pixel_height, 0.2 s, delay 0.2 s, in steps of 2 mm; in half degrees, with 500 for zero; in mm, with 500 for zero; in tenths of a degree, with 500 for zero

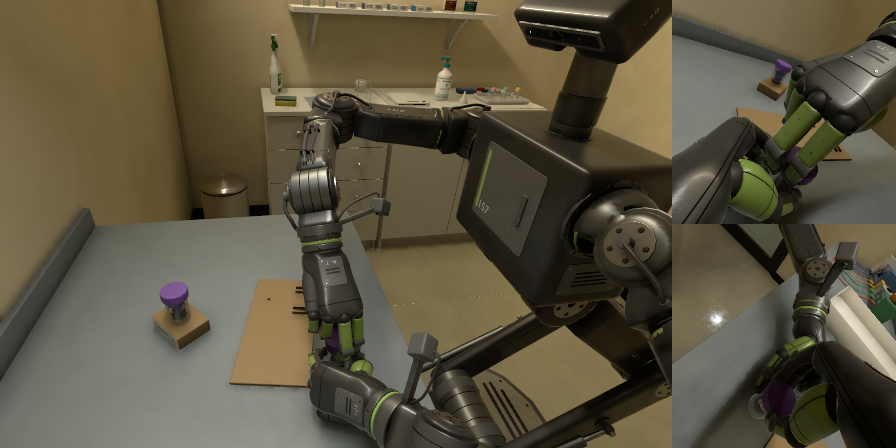R 25 450 402, -2 100 1, 32 2 -95, 31, tips 16 25 124, 24 71 125, 6 72 124, -10 42 56, -22 42 51. L 25 479 394, 1 46 89, 100 1 -2, 17, tips 14 -24 124, 15 -68 125, 7 -45 63, -10 -43 56, -22 -42 51. Base. Camera 1272, 2 53 85, 100 -5 0

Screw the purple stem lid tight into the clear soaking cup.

R338336411499564501485t503536485i497482495m500482493r500500500l501499501 L337353396500500500485t500478493i504524492m500500500r500500500l501500500 B500500500
